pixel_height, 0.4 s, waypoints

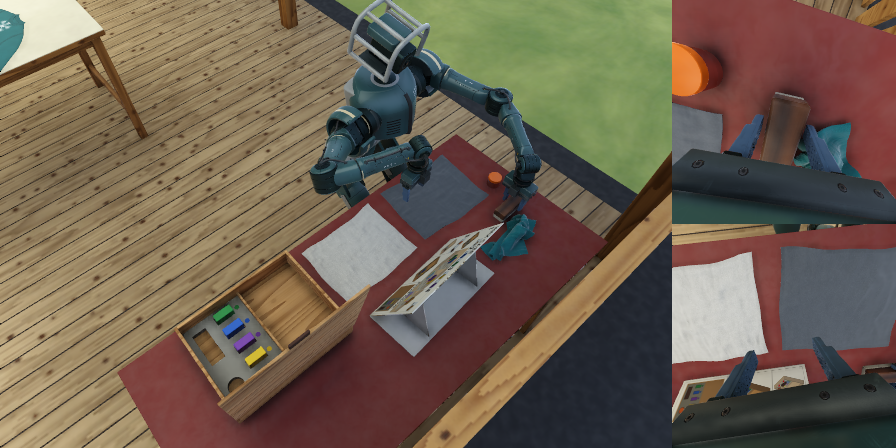R 222 1294 1024, 1 100 1, 67 -1 74, 76. L 608 1447 1080, 1 100 -1, 66 -1 -75, 56. Base. Camera 1485, -3 82 57, 100 3 0

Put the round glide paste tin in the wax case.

R413189191 L512201038500500500495 B500500500
